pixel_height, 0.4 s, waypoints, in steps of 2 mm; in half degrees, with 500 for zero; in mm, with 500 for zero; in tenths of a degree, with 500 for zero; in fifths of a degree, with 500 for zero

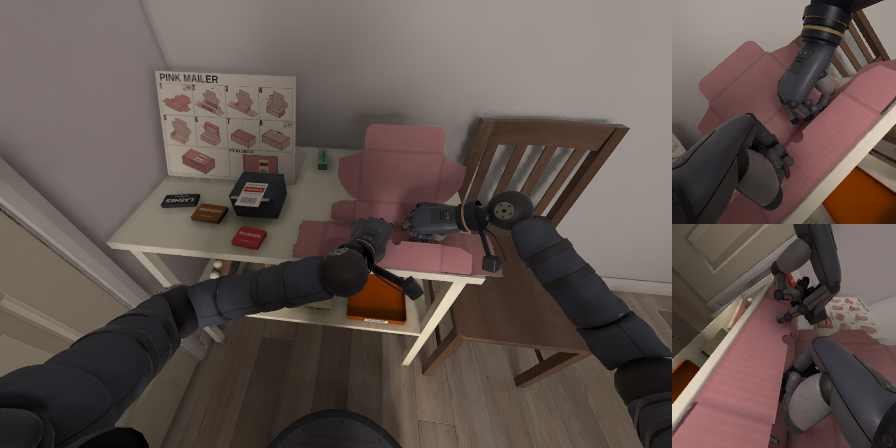R 191 497 420, -12 92 38, -97 -18 13, 0, tips 21 44 80, 17 47 124, 6 44 74, -10 40 66, -22 38 60. L 103 472 369, 18 91 37, -39 42 -82, 0, tips 21 -44 80, 17 -48 124, 6 -43 74, -10 -40 66, -22 -39 59. Base. Head 6 47. Camera 1273, 0 73 68, 100 0 0

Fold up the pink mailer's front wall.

R411240381497500499500t501500500i499506501m500500500r500500500l500500500 L380255406500499500500t500500500i497484504m500500500r500500500l500500500 B500500500 E500500
